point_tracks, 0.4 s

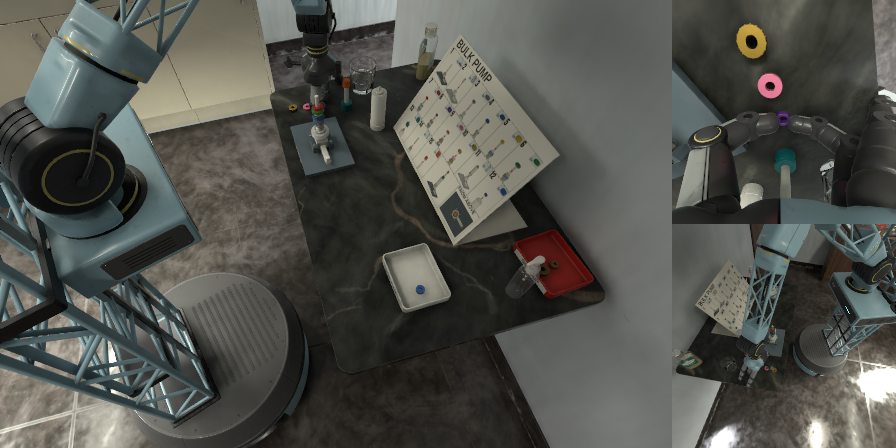R -43 -374 1206, 4 55 83, 23 -81 53, 10, tips 0 -18 158, 30 114 166, 0 15 160, -30 114 165. Camera 1551, -4 -55 -83
0: (318.4, 69.1, 1.106)
1: (320.1, 106.3, 1.198)
2: (322.6, 100.0, 1.214)
3: (0.000, -0.018, 0.158)
4: (0.030, 0.114, 0.166)
5: (0.000, 0.015, 0.160)
6: (-0.030, 0.114, 0.165)

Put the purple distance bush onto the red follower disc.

0: (318.2, 66.7, 1.099)
1: (320.3, 103.4, 1.193)
2: (322.0, 99.2, 1.204)
3: (0.000, -0.015, 0.156)
4: (0.030, 0.105, 0.171)
5: (0.000, 0.010, 0.158)
6: (-0.030, 0.104, 0.172)
